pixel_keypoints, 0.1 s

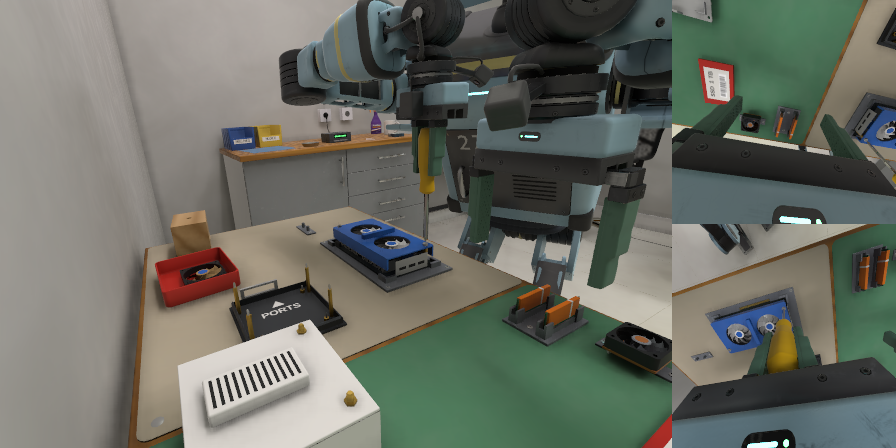R 147 -92 536, 5 95 31, 41 27 -87, 27. L 189 23 321, 6 95 32, -46 -26 85, 110. Base. Camera 274, -6 -95 -32

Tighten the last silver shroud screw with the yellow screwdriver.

R592294502583413474595414528 L711340501 B500500500
